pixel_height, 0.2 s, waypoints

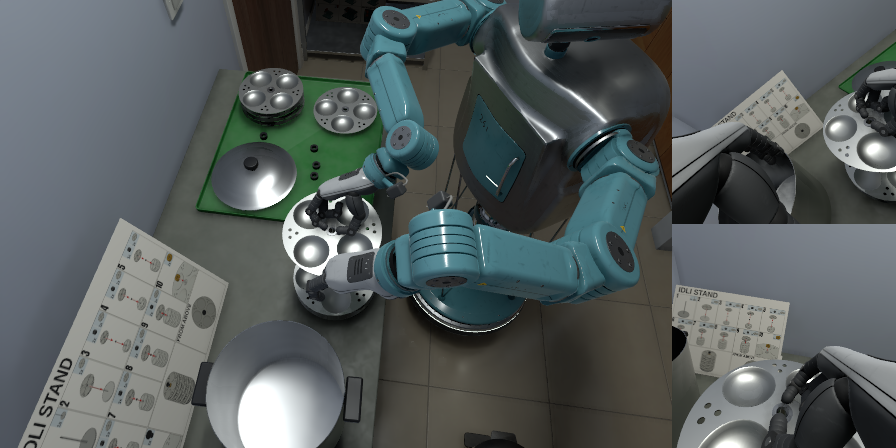R -25 739 425, -19 84 -51, -94 0 34, 7, tips 18 31 107, 18 62 108, 7 45 63. L 22 621 260, 12 99 8, 99 -11 -11, 96, tips 15 12 123, 21 -106 124, 4 -106 125. Base. Camera 989, -2 86 52, 100 2 0

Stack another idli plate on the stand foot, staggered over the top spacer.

R331234240500500500493t500504497i501493496m500500500 L359290368 B500500500
